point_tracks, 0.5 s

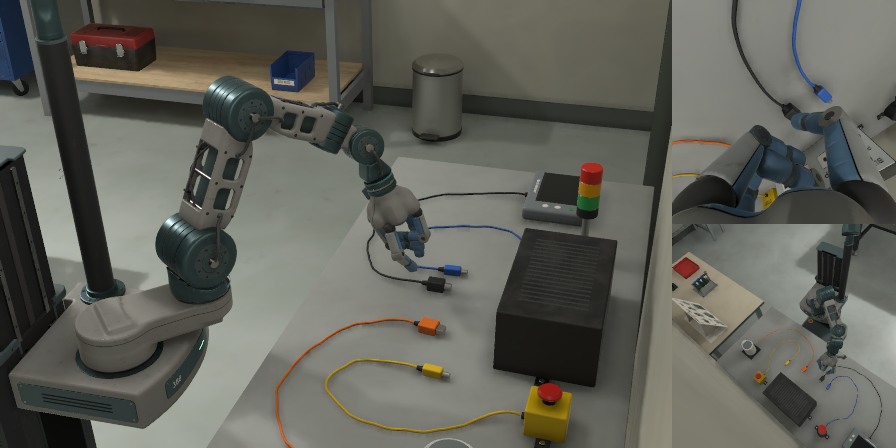R 159 67 1831, 41 84 35, 85 -22 -48, 0, tips 0 22 128, 26 0 157, 0 -18 96, -26 0 157. Base. Camera 1902, -4 -86 -50
0: (390.3, 205.7, 1.789)
1: (409.3, 257.1, 1.835)
2: (418.1, 255.1, 1.826)
3: (0.000, 0.022, 0.128)
4: (0.026, 0.000, 0.157)
5: (0.000, -0.018, 0.096)
6: (-0.026, 0.000, 0.157)
base: (0.000, 0.000, 0.000)

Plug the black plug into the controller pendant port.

0: (406.3, 227.7, 1.815)
1: (425.0, 277.9, 1.861)
2: (433.7, 275.9, 1.851)
3: (0.000, 0.028, 0.120)
4: (0.027, 0.000, 0.157)
5: (0.000, -0.023, 0.095)
6: (-0.027, 0.000, 0.157)
